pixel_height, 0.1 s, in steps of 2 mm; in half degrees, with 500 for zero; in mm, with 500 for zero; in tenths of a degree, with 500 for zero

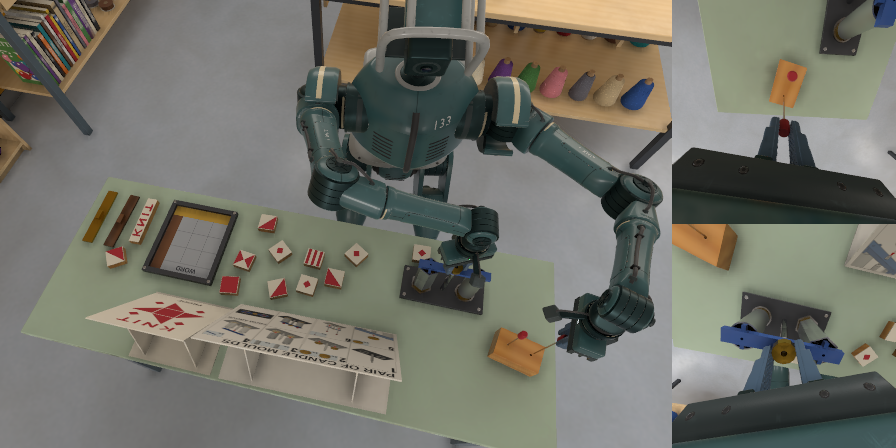R 276 942 379, 0 100 0, -97 0 -23, 30. L 462 889 198, -1 100 -1, 39 1 92, 15. Base. Camera 1890, -1 88 47, 100 1 0

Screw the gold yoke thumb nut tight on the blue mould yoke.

R455266474501553500470 L564338501500500500485 B500500500
